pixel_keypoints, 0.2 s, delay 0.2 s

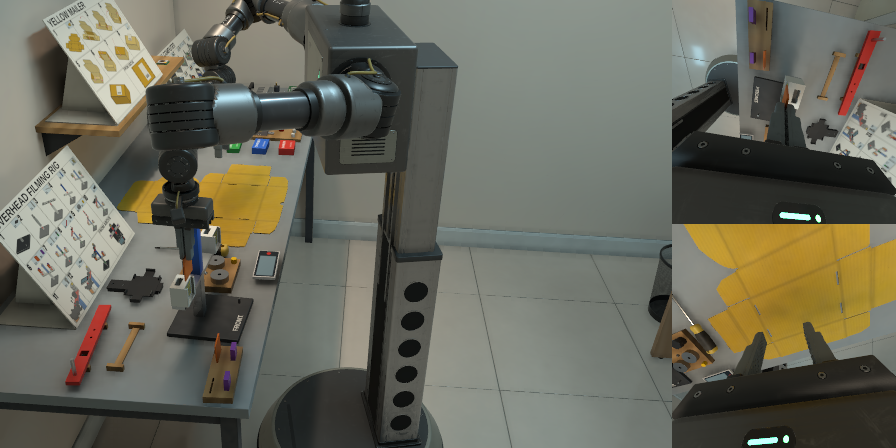R -332 -217 1971, -4 87 50, 20 -48 85, 53. L -302 58 1368, -4 87 50, -99 -9 8, 2. Base. Camera 1002, 4 -86 -50

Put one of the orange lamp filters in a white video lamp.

R384329500 L345476510347552509354552509 B500500500
